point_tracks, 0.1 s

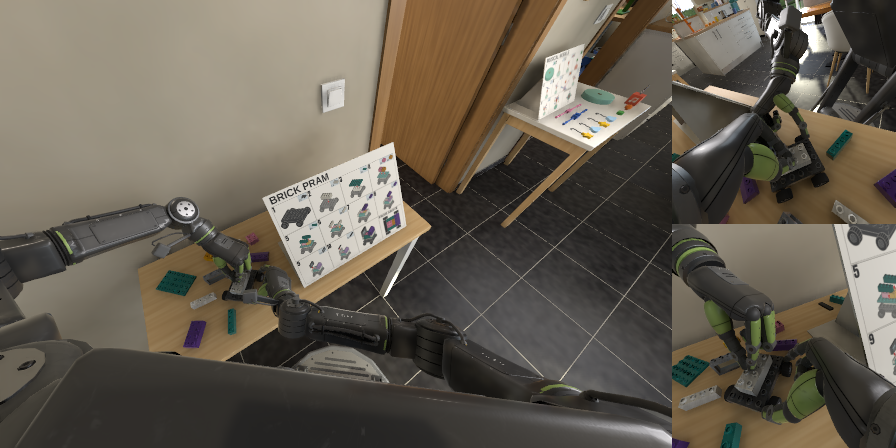R -230 178 653, -73 35 59, 10 -80 59, 52, tips 18 1 124, 16 92 126, 6 44 67, -10 41 59, -22 41 53. L -276 152 628, -3 82 58, -99 -9 7, 0, tips 17 -38 125, 17 -49 125, 7 -43 74, -10 -40 66, -21 -40 59. Base. Camera 1423, 0 -59 -80
0: (279.8, 275.7, 0.581)
1: (251.9, 296.5, 0.631)
2: (259.6, 272.7, 0.674)
3: (0.018, 0.001, 0.124)
4: (0.016, 0.092, 0.126)
5: (0.006, 0.044, 0.067)
6: (-0.010, 0.041, 0.059)
7: (-0.022, 0.041, 0.053)
10: (225.8, 244.6, 0.559)
11: (232.9, 276.9, 0.628)
12: (239.8, 277.6, 0.627)
13: (0.017, -0.038, 0.125)
14: (0.017, -0.049, 0.125)
15: (0.007, -0.043, 0.074)
16: (-0.010, -0.040, 0.066)
17: (-0.021, -0.040, 0.059)
base: (0.000, 0.000, 0.000)

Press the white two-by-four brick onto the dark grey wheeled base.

0: (280.3, 276.2, 0.585)
1: (253.6, 294.5, 0.639)
2: (259.7, 275.6, 0.673)
3: (0.013, 0.009, 0.125)
4: (0.016, 0.084, 0.126)
7: (-0.021, 0.041, 0.053)
10: (226.4, 247.3, 0.568)
11: (233.4, 278.8, 0.637)
12: (240.1, 279.5, 0.636)
13: (0.019, -0.071, 0.109)
14: (0.023, -0.020, 0.109)
15: (0.007, -0.043, 0.071)
16: (-0.010, -0.040, 0.063)
17: (-0.021, -0.040, 0.056)
